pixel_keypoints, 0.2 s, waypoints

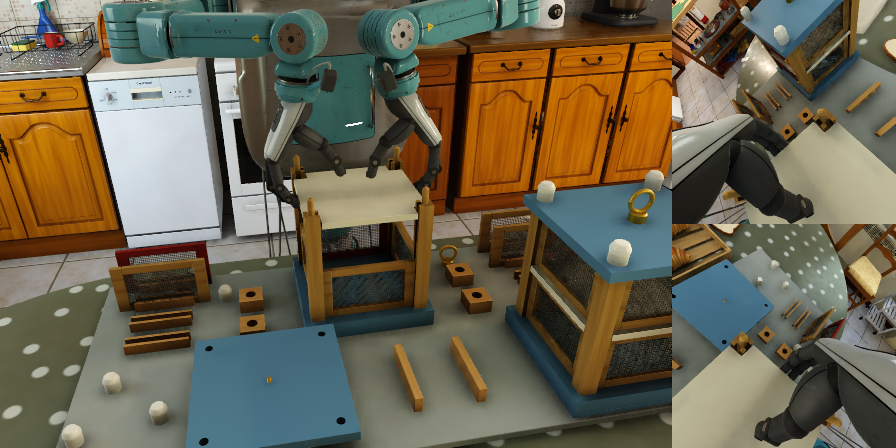R -32 -63 852, 53 70 48, -83 54 13, 70, tips 15 5 125, 21 89 125, 4 89 125. L 98 -73 870, -38 85 37, -91 -27 -32, 70, tips 15 -4 124, 21 -89 125, 4 -89 125. Base. Camera 591, -3 -88 -48

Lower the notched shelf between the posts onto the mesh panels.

R439379519503444519464483518t500500500i500492501m500492500 L590358517536446519575467514t500500500i500508500m500507500 B500500500
